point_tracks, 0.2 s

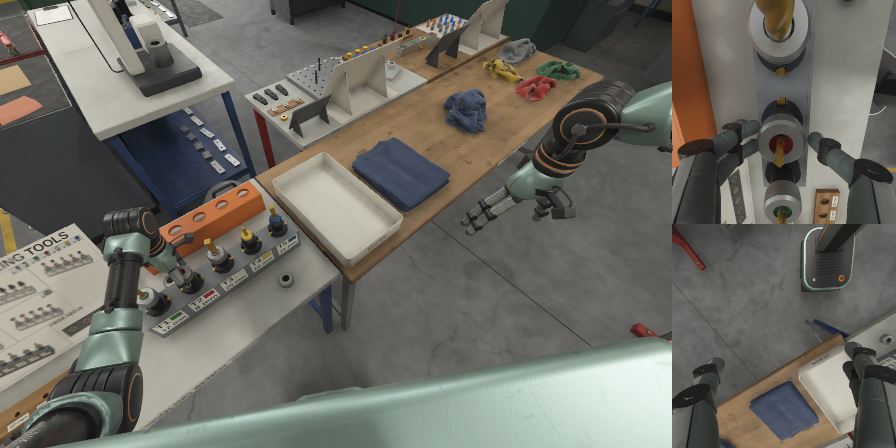R 337 -8 560, 0 57 82, -99 13 -9, 126, tips 0 -75 146, 12 74 147, -12 74 147. L -421 138 766, 0 57 82, 60 66 -46, 51, tips 0 35 145, 12 -33 146, -12 -34 146. Base. Camera 875, 0 -57 -82
0: (539.7, 176.5, 0.462)
1: (537.3, 214.5, 0.567)
2: (469.1, 223.7, 0.553)
3: (0.000, -0.075, 0.146)
4: (0.012, 0.074, 0.147)
5: (-0.012, 0.074, 0.147)
10: (158.6, 252.1, 0.668)
11: (185.6, 283.5, 0.750)
12: (176.7, 264.1, 0.783)
13: (0.000, 0.035, 0.145)
14: (0.012, -0.033, 0.146)
15: (-0.012, -0.034, 0.146)
base: (0.000, 0.000, 0.000)

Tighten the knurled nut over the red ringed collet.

0: (539.8, 176.5, 0.462)
1: (537.4, 214.5, 0.567)
2: (469.2, 223.8, 0.553)
10: (159.0, 251.8, 0.669)
11: (191.7, 278.4, 0.759)
12: (171.4, 268.2, 0.776)
13: (0.000, 0.034, 0.145)
